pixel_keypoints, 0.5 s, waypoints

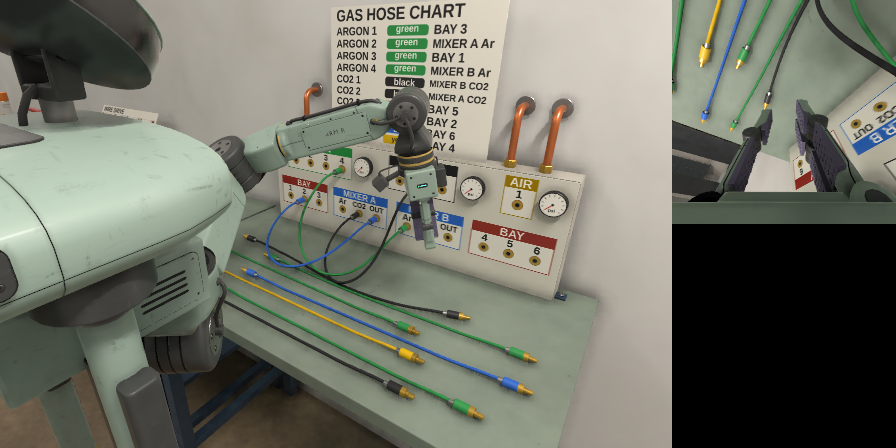R 179 21 806, 23 88 41, 4 -43 90, 30. Base. Camera 519, -1 -91 -41

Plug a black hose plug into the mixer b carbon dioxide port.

R614483495621579482624560480
